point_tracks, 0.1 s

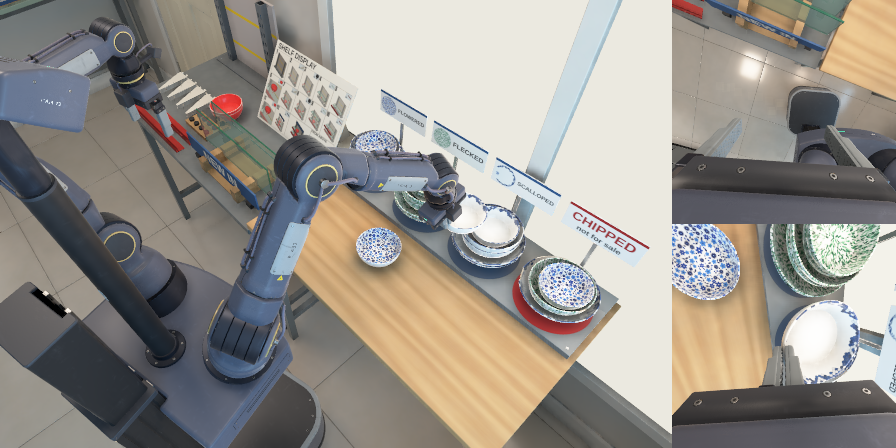R 270 -5 1139, 28 43 86, 70 -71 13, 3. L -454 -248 1134, 5 63 78, 83 40 -38, 110. Base. Camera 1084, -5 -63 -78
0: (440.3, 197.5, 1.036)
1: (441.2, 224.1, 1.137)
2: (447.6, 217.4, 1.140)
10: (130.8, 79.5, 1.041)
11: (168.5, 130.7, 1.109)
12: (132.6, 113.8, 1.159)
base: (0.000, 0.000, 0.000)

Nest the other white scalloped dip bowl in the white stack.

0: (464.2, 197.2, 1.035)
1: (463.9, 223.1, 1.136)
2: (469.3, 217.4, 1.139)
10: (130.8, 79.6, 1.041)
11: (168.5, 130.8, 1.109)
12: (132.6, 113.8, 1.159)
